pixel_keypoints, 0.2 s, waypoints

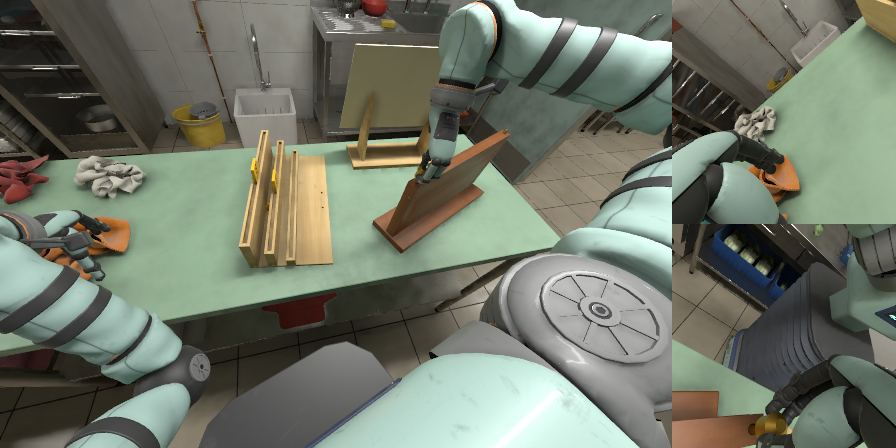R 172 -104 439, -9 33 94, -16 92 -34, 14, tips 13 25 104, 20 50 105, 5 52 105. L -399 44 378, -7 59 80, 47 73 -50, 81, tips 13 10 103, 18 -89 104, 3 -90 105. Base. Head -29 46. Camera 527, 8 -59 -81

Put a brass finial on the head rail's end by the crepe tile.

R619337538585413508586424512t501511497i498493498m500494497 L191468497263575500266505499 B500500500
